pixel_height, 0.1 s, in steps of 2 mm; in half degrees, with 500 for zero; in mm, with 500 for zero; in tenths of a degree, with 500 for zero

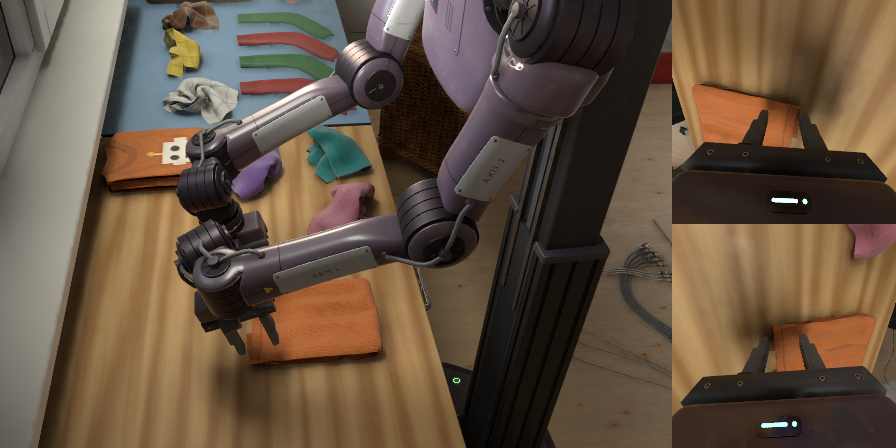R -120 902 915, 29 95 4, 94 -30 14, 43. L -101 902 773, 29 96 4, -95 30 -14, 45. Base. Camera 1717, 2 65 76, 100 -3 0

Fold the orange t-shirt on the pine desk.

R248278405501500496500 L252343405501500495500 B500500500
